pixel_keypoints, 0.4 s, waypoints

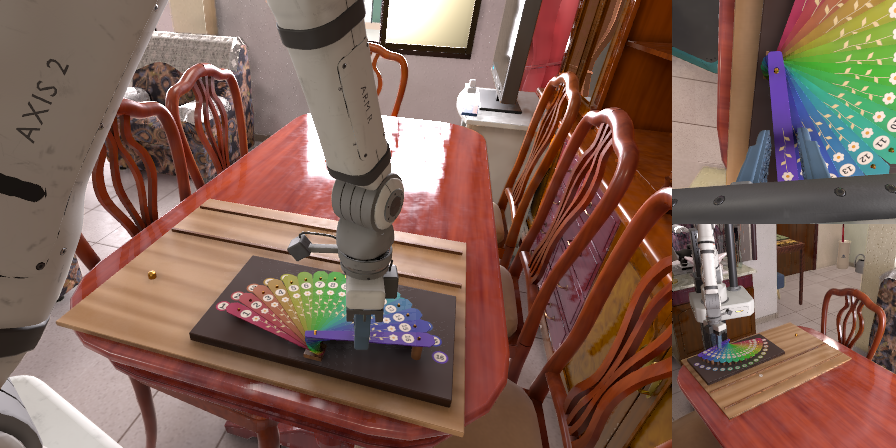R 37 159 595, 0 86 51, 2 -51 86, 27. Base. Camera 513, 3 -86 -51

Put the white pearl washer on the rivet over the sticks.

R528534502526652502524618502 B500500500
